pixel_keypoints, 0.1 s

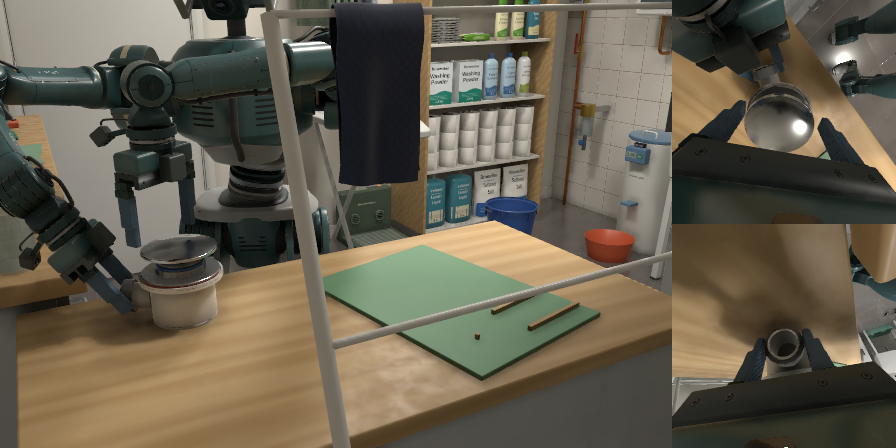R -314 110 948, 60 74 29, -5 -33 94, 50. L -259 4 933, 1 94 33, 50 -29 81, 101. Base. Camera 444, -2 -94 -33

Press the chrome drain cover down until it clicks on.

R236519500288620505298594495 L322385495350491480309517511 B500500500
